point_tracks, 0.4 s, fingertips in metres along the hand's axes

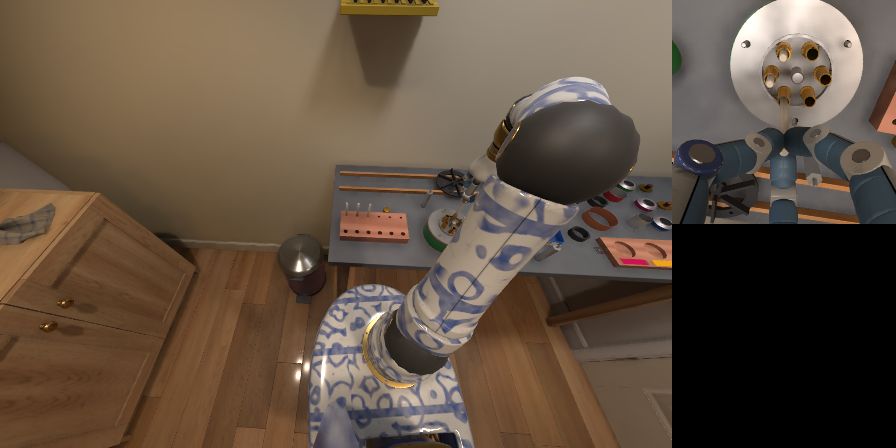R 388 -77 656, 0 56 83, -93 -30 21, 2, tips 0 -8 146, 7 4 146, -9 5 146. Base. Camera 671, 0 -56 -83
0: (491.0, 164.7, 0.557)
1: (471.5, 197.6, 0.654)
2: (463.7, 195.6, 0.658)
3 thumb: (0.000, -0.008, 0.146)
4 index: (0.007, 0.004, 0.146)
5 middle: (-0.009, 0.005, 0.146)
base: (0.000, 0.000, 0.000)

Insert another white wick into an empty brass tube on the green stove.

0: (491.0, 164.6, 0.557)
1: (472.3, 197.7, 0.653)
2: (463.0, 195.4, 0.659)
3 thumb: (0.000, -0.011, 0.146)
4 index: (0.009, 0.006, 0.146)
5 middle: (-0.011, 0.006, 0.146)
